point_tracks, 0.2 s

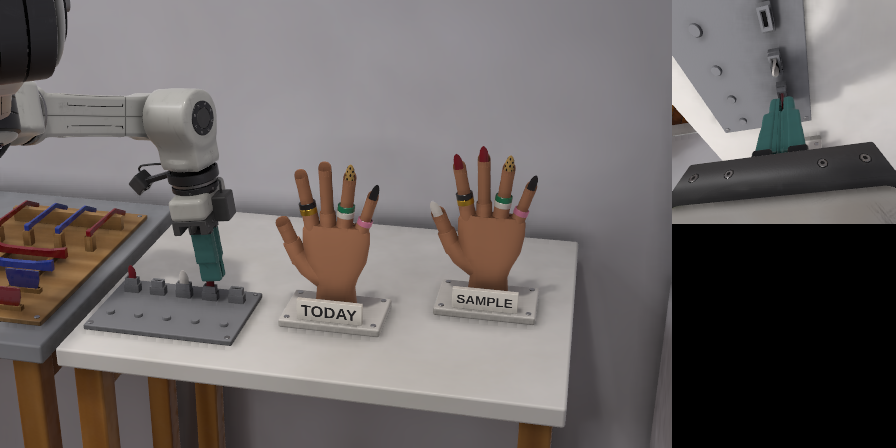R -173 65 1538, 14 92 36, 22 -38 90, 3. Base. Camera 711, 0 -92 -39
0: (195.4, 189.2, 1.495)
1: (208.7, 272.9, 1.528)
2: (214.0, 266.0, 1.548)
base: (0.000, 0.000, 0.000)

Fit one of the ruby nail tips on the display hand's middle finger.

0: (195.4, 189.3, 1.495)
1: (209.1, 272.5, 1.529)
2: (213.7, 266.4, 1.547)
